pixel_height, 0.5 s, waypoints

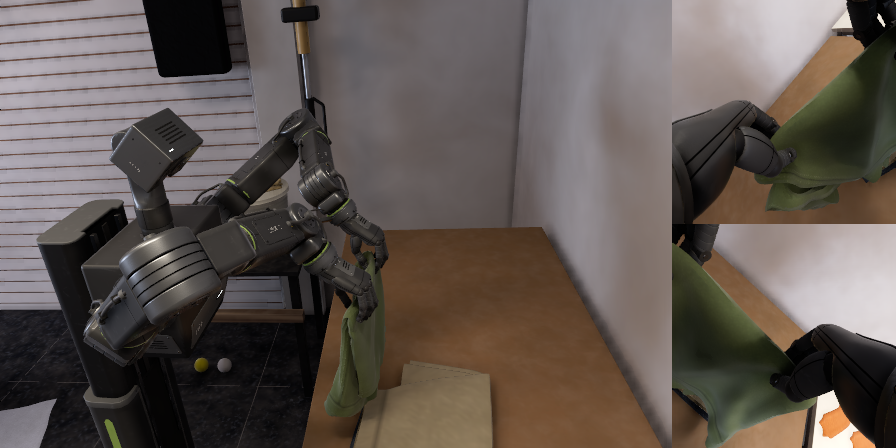R -8 559 792, 0 100 0, 99 0 -15, 5, tips 15 35 102, 17 53 105, 3 52 104, -11 50 103, -23 49 92. L 25 557 942, 0 100 0, -95 0 30, 1, tips 15 -37 102, 16 -52 106, 3 -50 105, -11 -45 102, -23 -45 92. Base. Camera 888, -3 43 90, 100 8 0

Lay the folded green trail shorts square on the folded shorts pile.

R355308330500500500495t501522488i500484494m500494497r501499500l500500500 L368265331500500500499t501481489i501518493m501508496r500501499l500500500 B500498500
